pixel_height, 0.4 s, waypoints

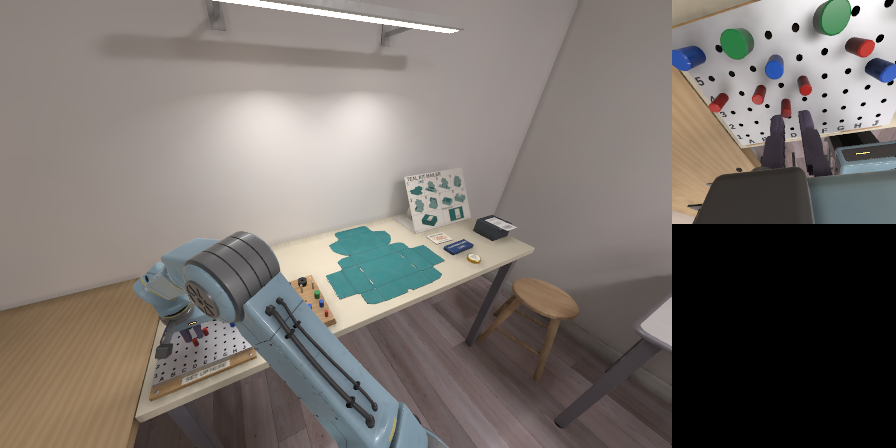R -391 565 372, 0 100 0, 91 0 42, 15. Camera 610, 0 50 87, 100 0 0

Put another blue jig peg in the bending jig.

R220320073500500500509
